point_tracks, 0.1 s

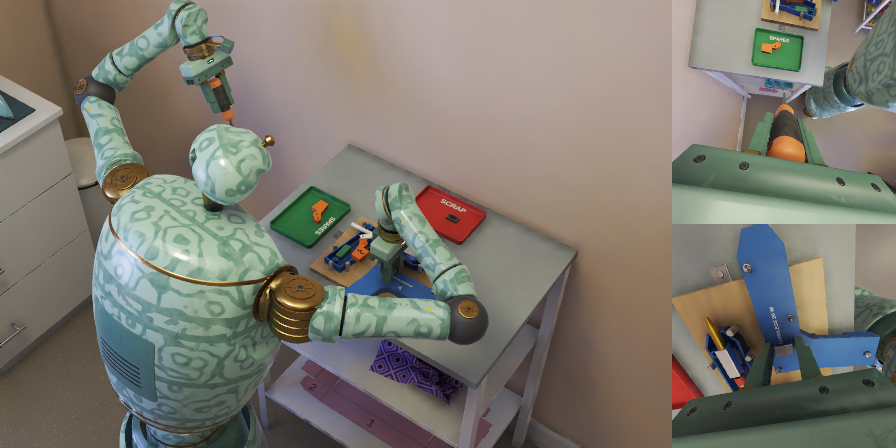R 122 106 1979, 0 71 70, -60 56 -57, 31. L -262 -277 2075, 32 84 43, -67 52 -53, 31. Base. Camera 1514, 0 -71 -70
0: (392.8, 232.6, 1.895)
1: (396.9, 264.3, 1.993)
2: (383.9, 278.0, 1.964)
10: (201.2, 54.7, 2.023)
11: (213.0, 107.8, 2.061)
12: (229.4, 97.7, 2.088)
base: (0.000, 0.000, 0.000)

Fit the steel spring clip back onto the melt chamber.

0: (392.6, 232.4, 1.895)
1: (392.9, 268.2, 1.985)
2: (387.7, 273.6, 1.973)
10: (201.2, 54.6, 2.023)
11: (218.0, 104.7, 2.069)
12: (224.4, 100.7, 2.080)
